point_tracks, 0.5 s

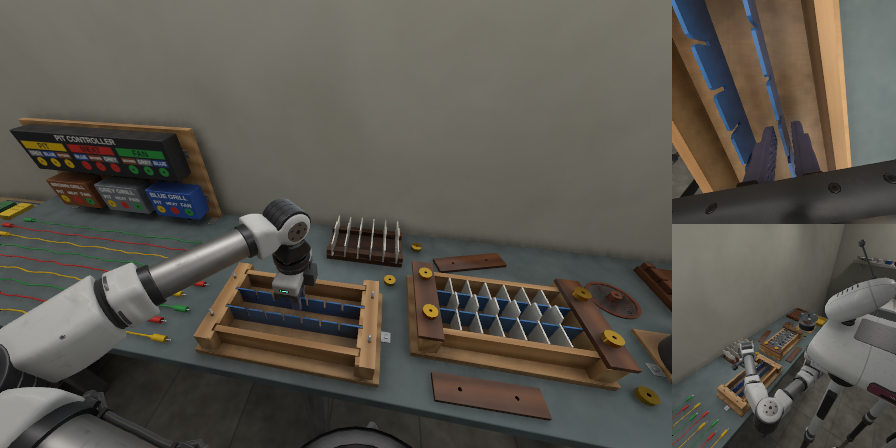R -84 171 572, 0 78 62, 17 -62 77, 18. Base. Camera 1409, 0 -78 -63
0: (291.9, 262.5, 0.497)
1: (295.0, 306.3, 0.557)
2: (299.9, 292.1, 0.586)
base: (0.000, 0.000, 0.000)

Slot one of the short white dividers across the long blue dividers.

0: (290.2, 239.9, 0.462)
1: (293.7, 289.2, 0.523)
2: (299.0, 275.0, 0.552)
